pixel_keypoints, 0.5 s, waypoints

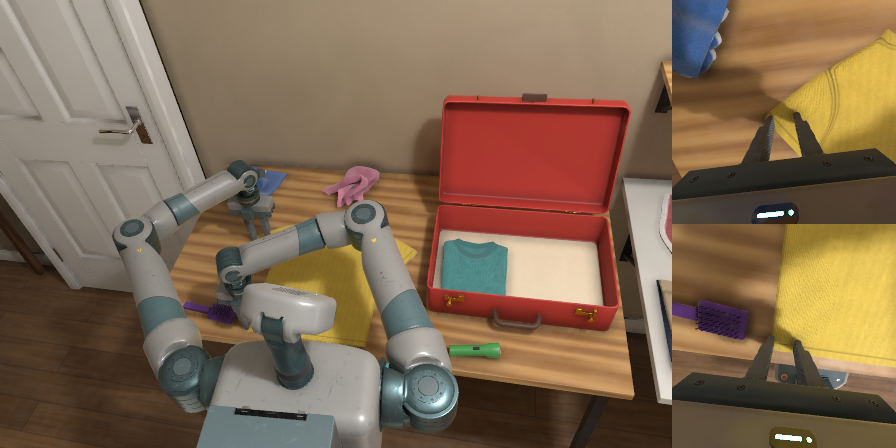R -221 276 1550, 12 69 72, 97 8 -23, 36. L -233 41 1777, 12 69 72, 97 8 -23, 36. Base. Camera 2050, -11 -69 -72

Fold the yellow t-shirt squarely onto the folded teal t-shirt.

R409611502409648502428652502 L417479502432520502419518501 B500500500
